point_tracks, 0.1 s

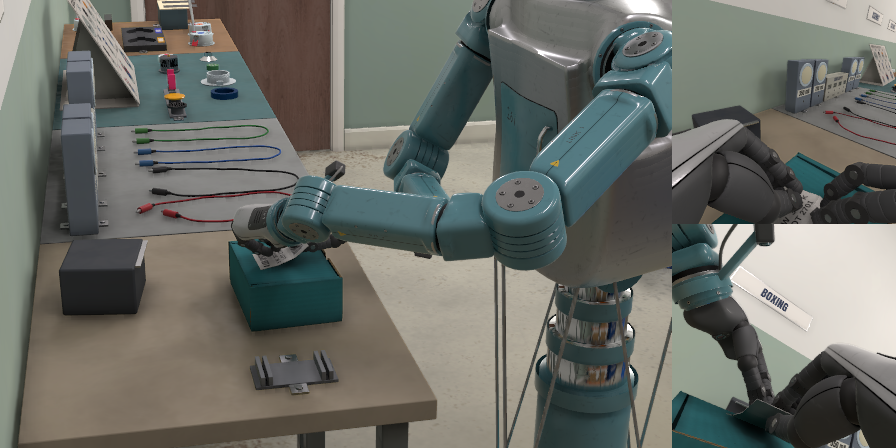R -56 28 1659, -82 57 -4, -55 -82 -15, 0, tips 15 41 124, 20 51 125, 4 54 125. L -96 30 1645, 15 41 90, 96 17 -24, 0, tips 15 -41 124, 22 -51 125, 4 -49 125. Base. Camera 724, 0 -93 -36
0: (363.2, 196.6, 1.663)
1: (301.1, 247.3, 1.660)
2: (293.6, 236.4, 1.657)
3: (0.015, 0.041, 0.124)
4: (0.020, 0.051, 0.125)
5: (0.004, 0.054, 0.125)
10: (252.5, 209.1, 1.537)
11: (276.6, 244.5, 1.642)
12: (263.9, 242.2, 1.647)
13: (0.015, -0.041, 0.124)
14: (0.022, -0.051, 0.125)
15: (0.004, -0.049, 0.125)
base: (0.000, 0.000, 0.000)

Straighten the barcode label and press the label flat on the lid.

0: (363.1, 196.4, 1.663)
1: (301.0, 247.1, 1.660)
2: (293.6, 236.3, 1.657)
3: (0.016, 0.046, 0.122)
4: (0.020, 0.045, 0.123)
5: (0.004, 0.052, 0.124)
10: (252.4, 215.7, 1.541)
11: (276.2, 250.6, 1.646)
12: (263.5, 248.3, 1.651)
13: (0.016, -0.044, 0.124)
14: (0.021, -0.049, 0.124)
15: (0.004, -0.048, 0.124)
